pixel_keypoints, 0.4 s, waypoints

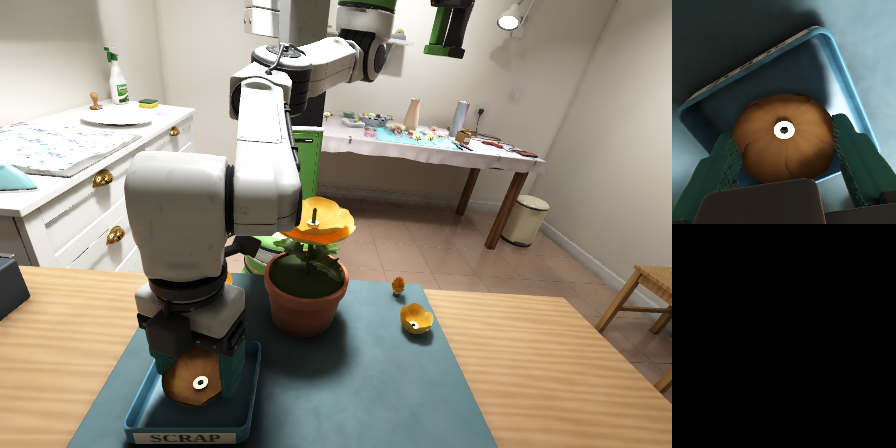R -162 172 380, -14 87 48, -96 -23 15, 73. Camera 410, 14 -87 -47

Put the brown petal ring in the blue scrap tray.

R357614520397743518332709515
